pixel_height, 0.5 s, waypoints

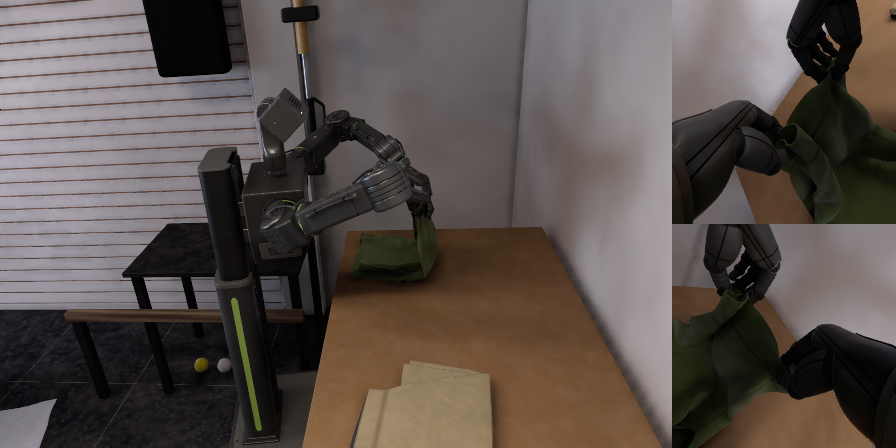R 201 674 1409, 12 99 3, 95 -12 28, 0, tips 12 41 100, 16 50 106, 3 48 104, -11 44 102, -24 45 92. L 215 673 1521, 11 99 -7, -84 13 52, 0, tips 14 -40 101, 18 -51 106, 3 -48 105, -11 -44 102, -24 -45 92. Base. Camera 888, -3 43 90, 100 8 0

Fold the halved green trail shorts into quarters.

R416215220501500500501t503514493i500484494m501495498r500500500l500500500 L416200220499500500500t501485492i499515494m500506497l500500500 B500500500
